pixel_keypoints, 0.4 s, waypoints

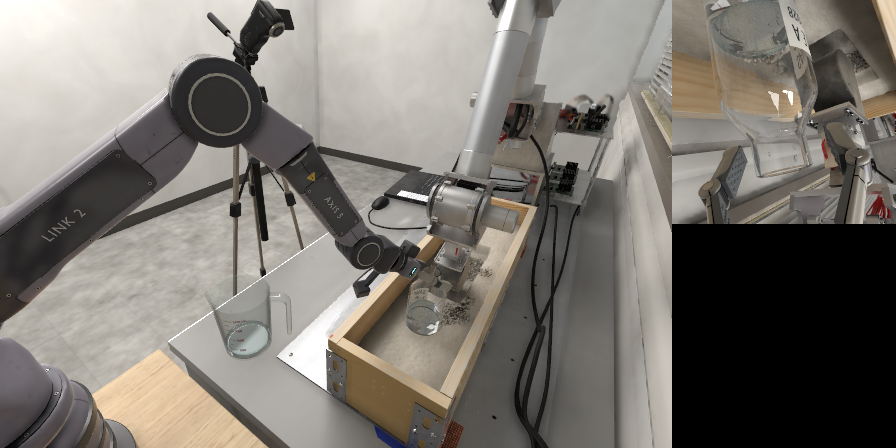R 182 96 626, 74 32 59, -44 -44 78, 61. Camera 593, 0 -87 -49

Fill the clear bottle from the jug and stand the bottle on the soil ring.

R538531443600582436566539461
